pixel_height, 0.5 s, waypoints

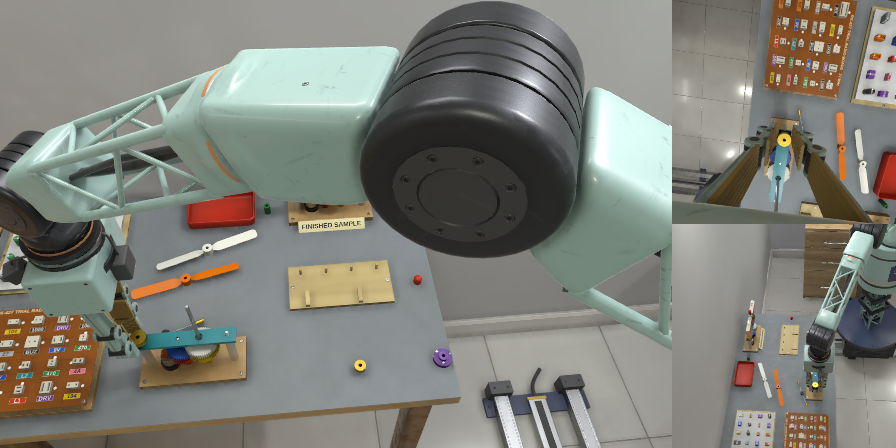R -319 757 394, 0 100 0, -10 0 100, 31. Base. Camera 879, 0 78 63, 100 -1 0

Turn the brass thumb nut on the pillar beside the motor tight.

R128329122500500501499 B500500500
